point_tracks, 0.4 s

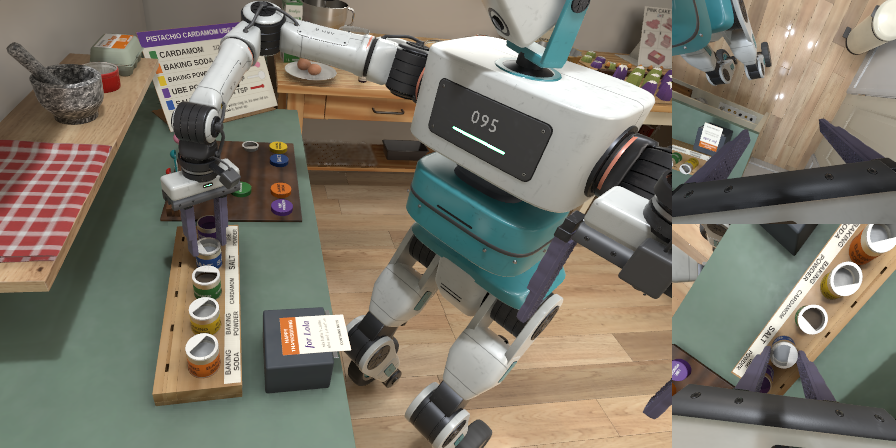R -256 38 866, -11 78 61, -76 33 -56, 49. L 263 133 453, -11 78 62, 64 53 -55, 128. Base. Camera 684, 11 -78 -62
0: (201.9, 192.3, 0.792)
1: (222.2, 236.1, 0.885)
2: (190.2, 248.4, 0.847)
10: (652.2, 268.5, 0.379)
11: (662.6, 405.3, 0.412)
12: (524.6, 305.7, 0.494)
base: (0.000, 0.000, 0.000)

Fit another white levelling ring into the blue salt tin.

0: (201.9, 192.3, 0.792)
1: (225.5, 234.8, 0.889)
2: (186.5, 249.8, 0.842)
10: (651.8, 268.5, 0.379)
11: (662.4, 405.3, 0.412)
12: (524.3, 305.8, 0.494)
